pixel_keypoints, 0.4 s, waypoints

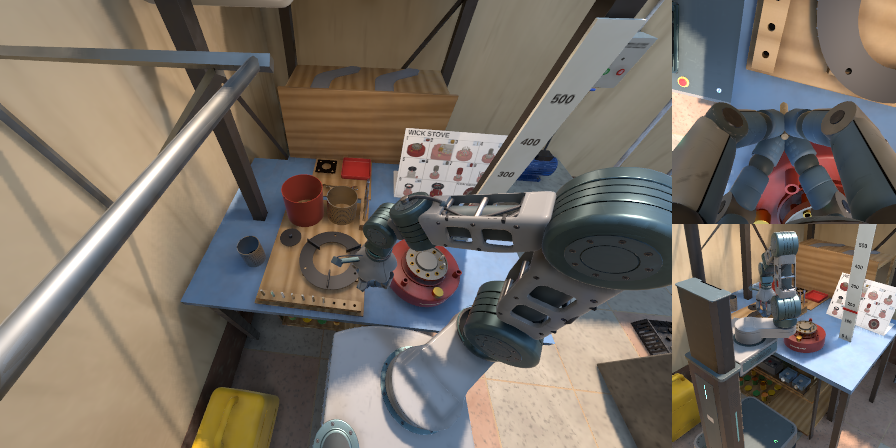R 96 162 669, -1 61 79, 60 -63 49, 2, tips 0 -10 158, 11 0 158, 0 11 158, -10 0 158. Base. Head 7 53. Camera 794, 0 -61 -79

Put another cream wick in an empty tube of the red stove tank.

R583535501571570503572565498t500510495i485500492m501485492r512500493
